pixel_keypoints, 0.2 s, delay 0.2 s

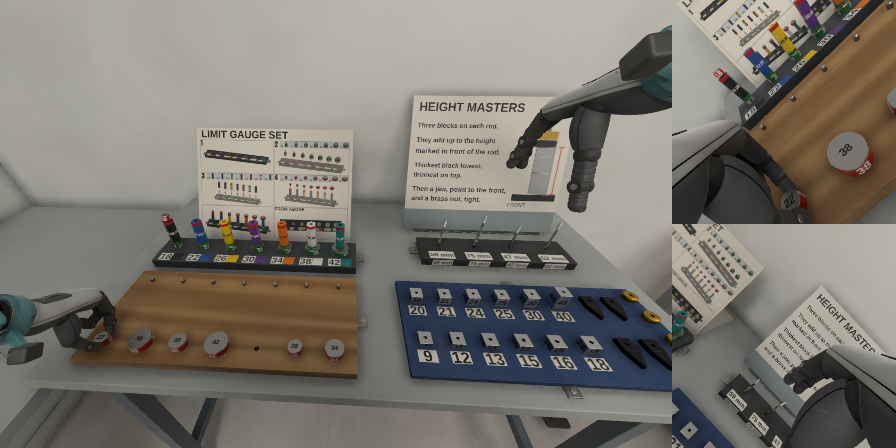R 273 -60 351, 0 81 59, -5 -59 80, 96, tips 15 -12 123, 21 106 124, 4 106 125. L -420 201 481, 0 81 59, -5 59 -80, 8, tips 15 -28 124, 16 -60 125, 7 -44 72. Base. Camera 462, 0 -81 -59

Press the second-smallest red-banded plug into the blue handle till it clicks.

R757276500 L228570491264647499272632486t501487497i502513496m500500496 B500500500
